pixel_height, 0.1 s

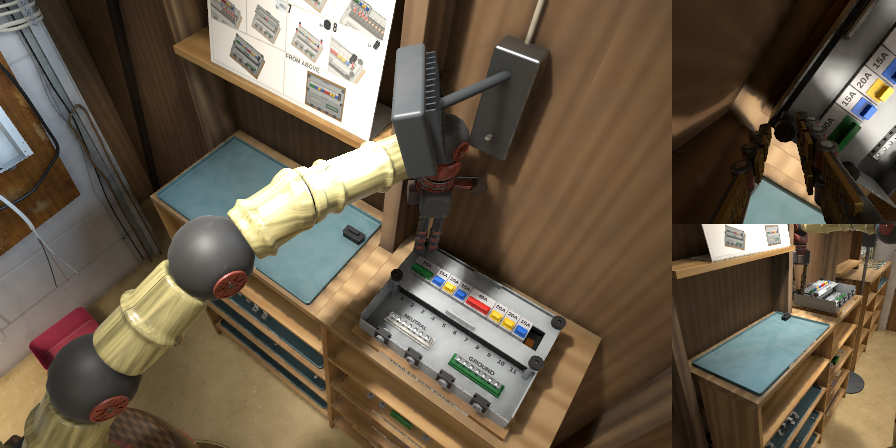R 175 809 590, 2 100 1, -1 1 -100, 29. Base. Camera 919, -1 79 61, 100 1 0

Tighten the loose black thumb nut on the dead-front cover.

R424237110500509500488 B500500500
